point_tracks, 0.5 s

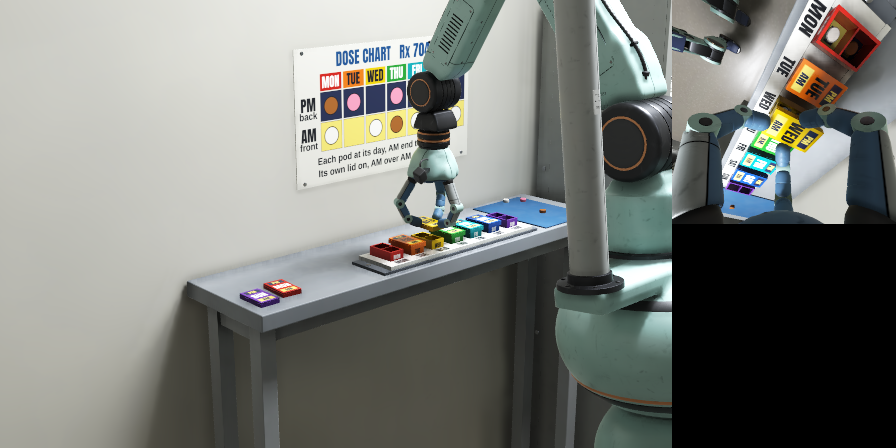R 180 1 1831, 1 96 28, -64 -21 74, 38, tips 0 -25 132, 24 13 133, -25 13 133. Base. Camera 1416, -2 -96 -28
0: (432.1, 160.9, 1.798)
1: (442.3, 227.0, 1.810)
2: (420.4, 220.6, 1.853)
3: (0.000, -0.025, 0.132)
4: (0.024, 0.013, 0.133)
5: (-0.025, 0.013, 0.133)
base: (0.000, 0.000, 0.000)

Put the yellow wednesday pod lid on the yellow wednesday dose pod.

0: (431.5, 171.5, 1.803)
1: (438.8, 236.4, 1.821)
2: (422.6, 231.5, 1.853)
3: (0.000, -0.024, 0.131)
4: (0.019, 0.011, 0.131)
5: (-0.020, 0.011, 0.131)
